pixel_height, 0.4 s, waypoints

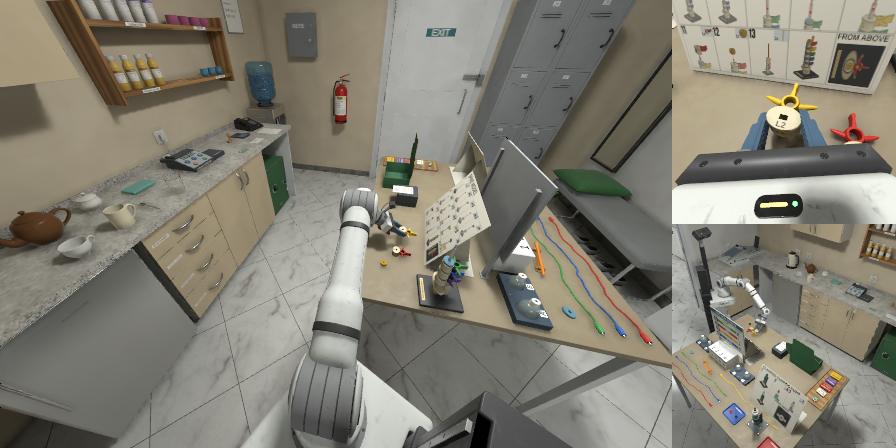R 309 688 789, 83 56 0, -1 0 -100, 41. Base. Head -52 39. Camera 743, 0 63 77, 100 0 0

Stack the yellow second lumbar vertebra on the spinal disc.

R418226165500492500490 B500500500 E499500
